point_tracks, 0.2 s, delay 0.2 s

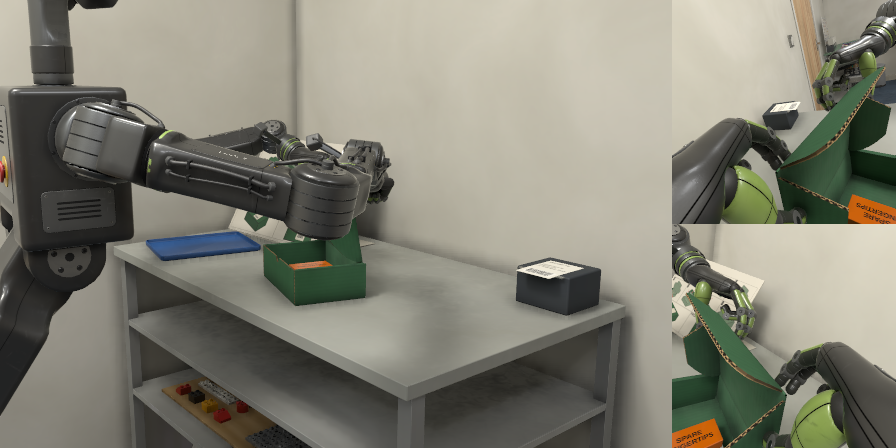R 38 -34 1423, -21 71 67, 44 -54 72, 46, tips 13 16 124, 24 76 125, 6 76 125, -10 40 66, -22 39 59. L -29 -65 1593, 18 92 -34, -88 31 36, 46, tips 13 -15 124, 24 -76 125, 6 -76 125, -10 -40 66, -22 -39 60. Base. Camera 442, 0 -98 -20
0: (368.4, 159.6, 1.343)
1: (346.8, 214.6, 1.399)
2: (360.6, 197.4, 1.446)
3: (0.013, 0.016, 0.124)
4: (0.024, 0.076, 0.125)
5: (0.006, 0.076, 0.125)
6: (-0.010, 0.040, 0.066)
7: (-0.022, 0.039, 0.059)
10: (313.0, 146.4, 1.633)
11: (309.4, 198.6, 1.605)
12: (335.2, 189.2, 1.581)
13: (0.013, -0.015, 0.124)
14: (0.024, -0.076, 0.125)
15: (0.006, -0.076, 0.125)
16: (-0.010, -0.040, 0.066)
17: (-0.022, -0.039, 0.060)
base: (0.000, 0.000, 0.000)

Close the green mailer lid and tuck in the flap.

0: (345.8, 178.5, 1.320)
1: (332.6, 229.6, 1.395)
2: (340.9, 206.6, 1.434)
3: (0.018, 0.019, 0.125)
7: (-0.021, 0.039, 0.059)
10: (290.8, 160.2, 1.632)
11: (297.9, 211.5, 1.600)
12: (317.5, 197.2, 1.570)
13: (0.016, -0.019, 0.125)
14: (0.023, -0.076, 0.125)
17: (-0.021, -0.039, 0.060)
